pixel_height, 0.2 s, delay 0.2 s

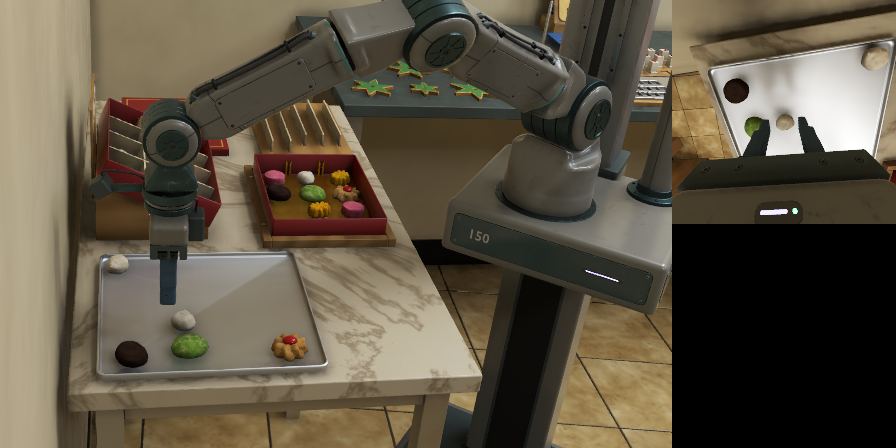R -158 700 1092, 0 100 0, -14 0 99, 40. Base. Camera 755, 5 47 88, 100 -10 0

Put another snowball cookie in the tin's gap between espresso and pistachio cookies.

R182306020 B500500500
